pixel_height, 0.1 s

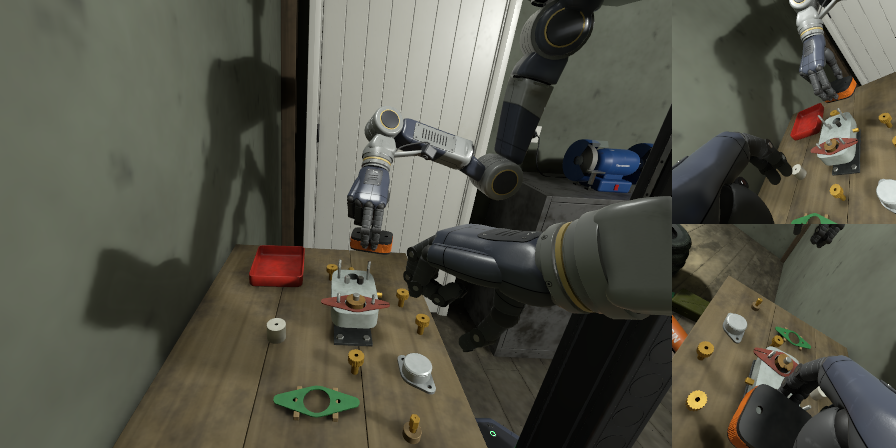R 93 286 616, -1 100 0, -24 0 -97, 53, tips 15 13 125, 24 81 125, 6 81 125, -10 43 56, -22 42 51. L 126 208 277, -17 95 27, 50 31 -81, 55, tips 15 -12 124, 24 -82 125, 6 -82 126, -10 -40 66, -21 -39 60. Base. Camera 430, 2 39 92, 100 -6 0

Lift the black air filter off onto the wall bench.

R380240117500520500485t500514499i500495499m500493499r500500500l501499500 L444309222500500500501i500500500m500500500r500499500l500500500 B500500500
